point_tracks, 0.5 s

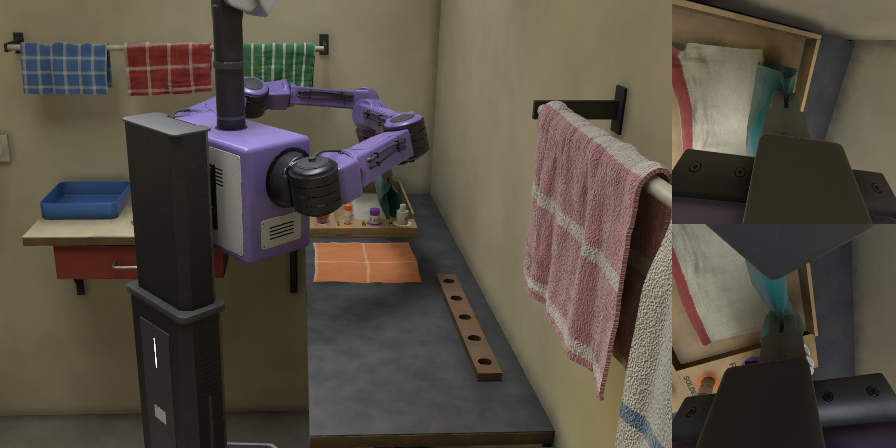R 144 -123 2117, 26 78 57, 96 -28 -6, 2. L 135 -186 2289, 26 78 57, 96 -28 -6, 2. Base. Camera 735, 1 -94 -34
0: (377.0, 142.0, 2.049)
1: (383.1, 179.7, 2.117)
2: (390.9, 177.4, 2.116)
10: (370.8, 126.6, 2.221)
11: (383.9, 159.8, 2.288)
12: (376.7, 161.9, 2.289)
base: (0.000, 0.000, 0.000)

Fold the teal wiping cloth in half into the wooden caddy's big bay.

0: (369.5, 149.8, 2.056)
1: (373.9, 187.6, 2.124)
2: (381.0, 185.9, 2.123)
10: (364.2, 134.2, 2.228)
11: (374.9, 167.9, 2.296)
12: (368.4, 169.4, 2.296)
